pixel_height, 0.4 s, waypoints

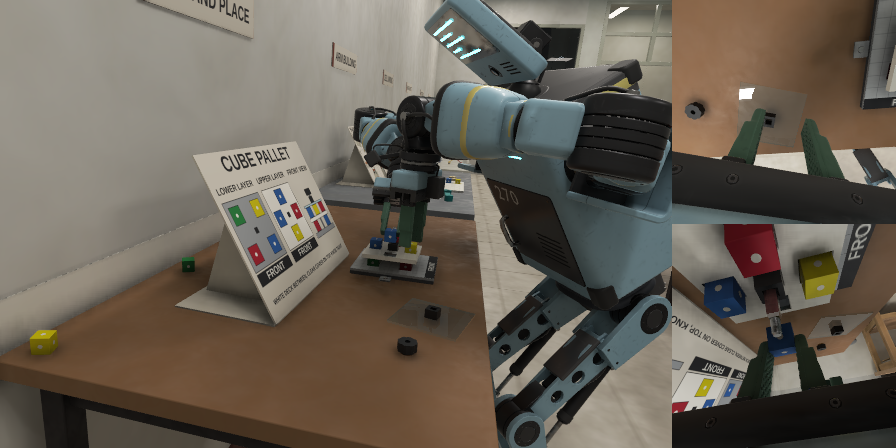R 135 254 1002, -18 72 -67, 97 0 -26, 24. L 145 220 814, -2 100 -1, 54 2 84, 40. Base. Camera 352, 1 24 97, 100 -5 0

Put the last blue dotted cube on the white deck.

R391240072500500500476 L410237133 B500500500
